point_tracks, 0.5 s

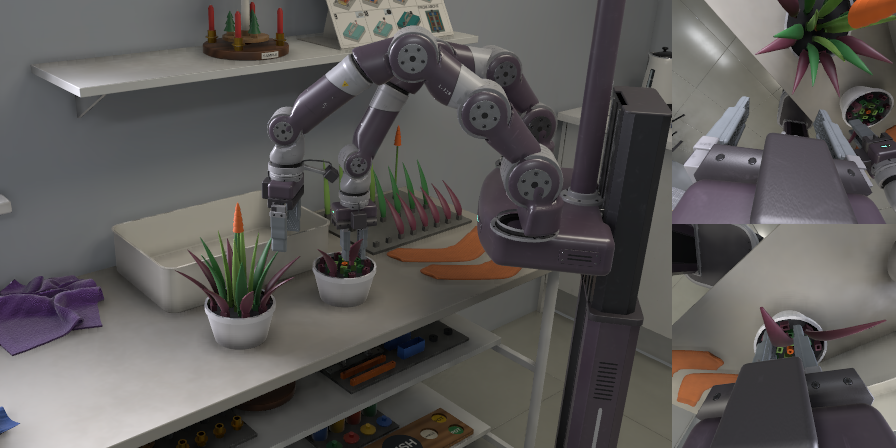R 40 68 1838, -1 93 38, -96 10 -25, 28. L -99 22 1591, -2 92 39, 20 -37 90, 94. Base. Camera 922, 2 -92 -39
0: (353.3, 203.7, 1.792)
1: (362.4, 251.2, 1.844)
2: (342.5, 253.4, 1.832)
10: (285.4, 177.1, 1.544)
11: (292.7, 223.1, 1.642)
12: (277.8, 245.2, 1.539)
base: (0.000, 0.000, 0.000)

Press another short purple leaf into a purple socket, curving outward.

0: (354.2, 216.1, 1.803)
1: (356.9, 263.6, 1.852)
2: (348.7, 264.6, 1.846)
10: (285.2, 177.2, 1.544)
11: (292.6, 223.3, 1.642)
12: (277.7, 245.3, 1.539)
